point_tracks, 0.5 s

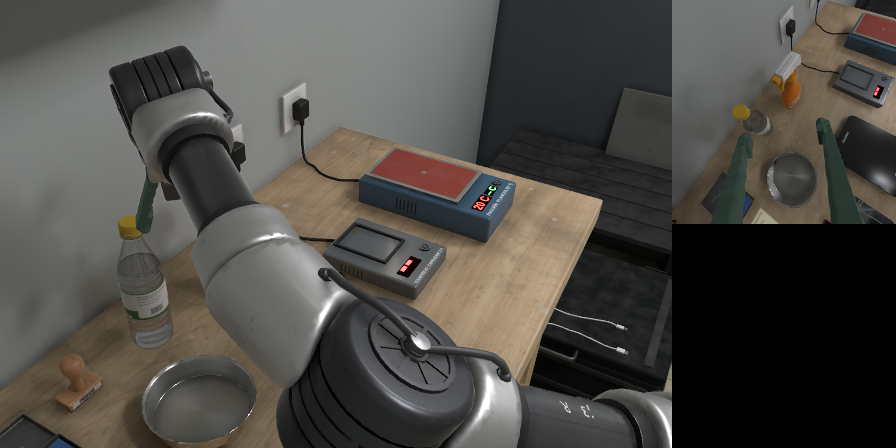R -185 -10 845, -10 42 90, 98 -12 17, 96. Camera 1623, 1 -82 -58
0: (177.6, 168.9, 0.737)
1: (141.3, 221.0, 0.836)
2: (234.3, 209.8, 0.855)

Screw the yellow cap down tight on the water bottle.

done
